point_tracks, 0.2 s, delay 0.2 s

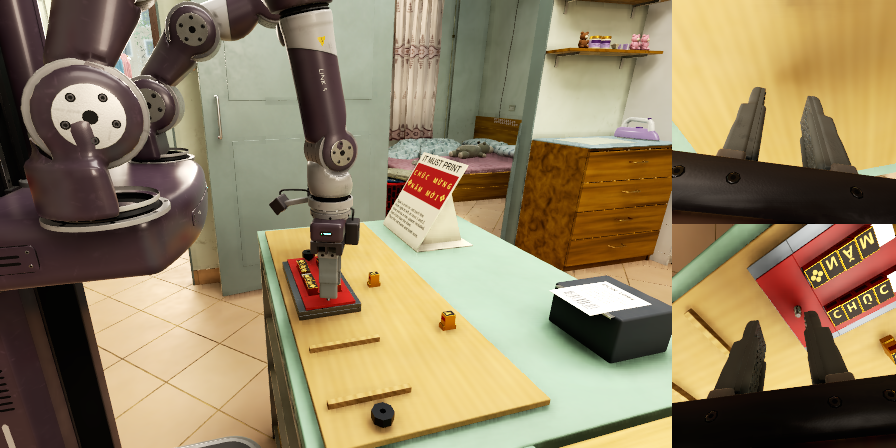R -9 100 641, -1 94 33, 12 -32 94, 36. L -16 3 920, -1 95 33, -98 -7 18, 33. Base. Camera 375, 0 -95 -32
0: (329.6, 214.7, 0.602)
1: (327.1, 291.0, 0.615)
2: (331.7, 275.2, 0.667)
10: (328.6, 174.9, 0.881)
11: (317.6, 223.2, 0.925)
12: (339.2, 224.9, 0.915)
base: (0.000, 0.000, 0.000)

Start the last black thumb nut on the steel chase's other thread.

0: (352.2, 240.4, 0.497)
1: (361.0, 330.7, 0.512)
2: (341.6, 310.5, 0.560)
10: (318.6, 179.9, 0.827)
11: (306.8, 232.3, 0.863)
12: (330.3, 231.5, 0.870)
